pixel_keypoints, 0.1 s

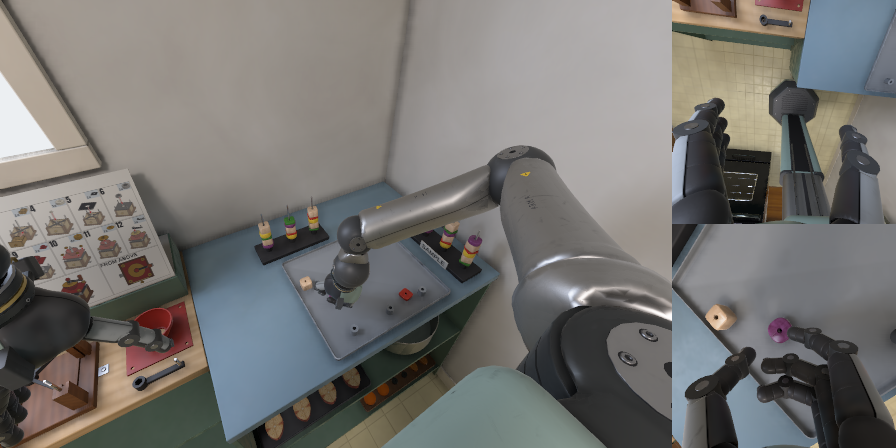R 6 196 777, -10 46 88, 97 24 -1, 10, tips 0 -43 145, 23 13 146, 0 -15 123, -23 -20 110. L -290 181 337, 0 75 67, 85 -35 39, 126, tips 0 76 145, 23 -74 147, 0 -74 147, -23 -74 147. Base. Head -32 42. Camera 724, 0 -74 -67

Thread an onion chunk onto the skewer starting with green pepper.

R508589530498605526506608526t500499500i500499500m500500500r500500500 L182648501 B500500500
